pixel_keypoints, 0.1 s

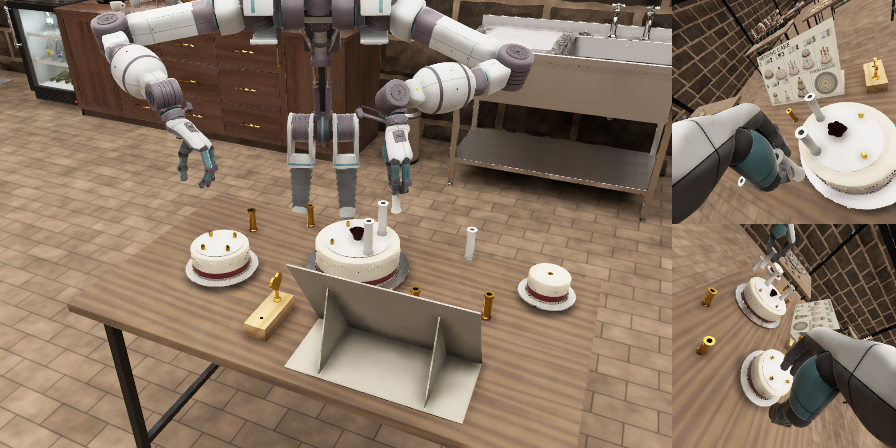R -408 -134 1722, -12 95 29, 85 25 -46, 62, tips 21 17 153, 30 98 154, 6 99 155. L 169 -108 1694, 2 86 50, -22 -49 85, 14, tips 22 -40 153, 29 -74 154, 6 -74 154. Base. Camera 1750, -1 -86 -51

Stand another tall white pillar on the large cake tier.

R361369500348425501371435498t500500500i500500500 L540378498539434495541439502t500489497i500507498m500504499 B500500500
